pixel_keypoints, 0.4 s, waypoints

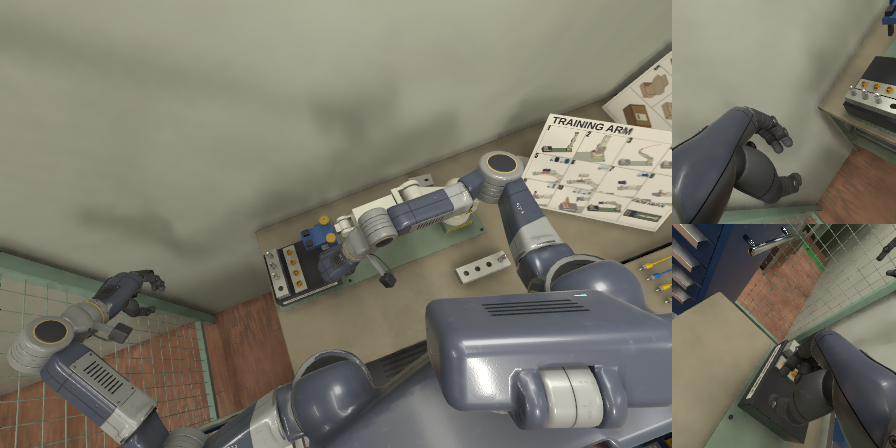R 9 139 865, 8 33 94, -89 44 -7, 14, tips 15 26 124, 15 67 126, 6 44 74, -10 40 66, -21 39 59. L -419 170 756, 13 39 91, -9 92 -38, 34, tips 15 -22 124, 24 -71 125, 6 -71 125, -10 -40 66, -21 -39 60. Base. Camera 1065, -13 -39 -91

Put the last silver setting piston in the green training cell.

R563550501561557505553563505t500500500i500500500m500500500r500501499l500500500 L280591500314628498322589502t500500500m500500500r500500500l500500500 B500500500
